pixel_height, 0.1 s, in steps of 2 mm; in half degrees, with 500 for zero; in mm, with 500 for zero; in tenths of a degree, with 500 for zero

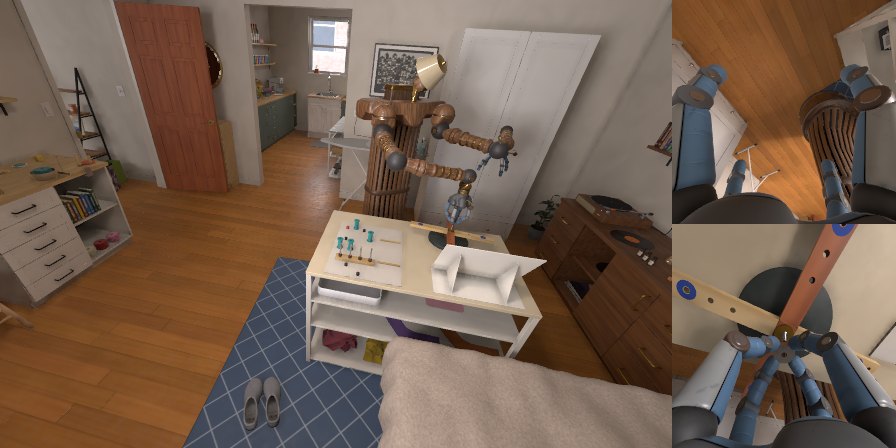R 765 835 1450, 0 100 0, -79 0 62, 25, tips 0 -22 179, 23 0 179, 0 23 179, -22 0 178. L 1247 711 2052, 0 100 0, 6 0 -100, 195, tips 0 110 179, 110 0 179, 0 -110 179, -110 0 179. Base. Camera 1790, 3 53 85, 100 -6 0

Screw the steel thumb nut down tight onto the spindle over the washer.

R453220475500500500485t500510495i485500492m501485492r513500493 L492168539 B500500500
